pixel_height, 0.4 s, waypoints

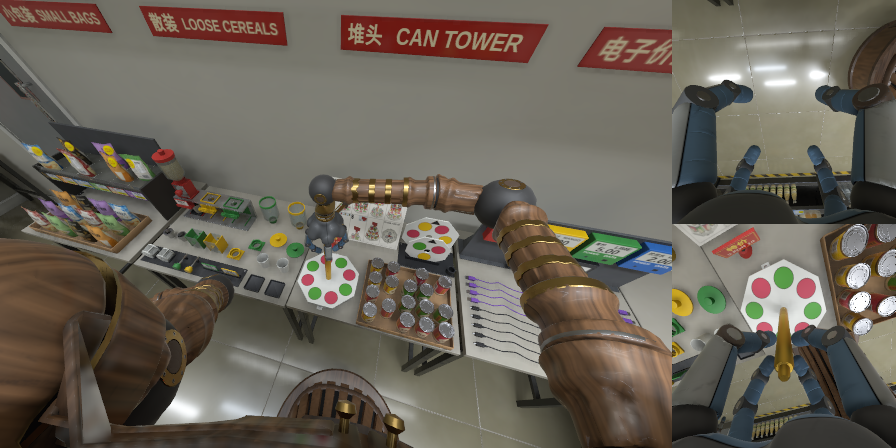R -31 686 462, 0 100 0, 13 0 -99, 37, tips 0 -28 179, 28 0 178, 0 28 179, -29 0 179. L -747 907 143, 0 100 0, 89 0 45, 120, tips 0 70 179, 69 0 179, 0 -69 179, -69 0 179. Base. Camera 934, 0 76 65, 100 0 0

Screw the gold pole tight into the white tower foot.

R326248247500501500489t500508500i493500500m500493500r508500500 L121359027500500500501t500500500i500500500m500500500r500500500 B500500500
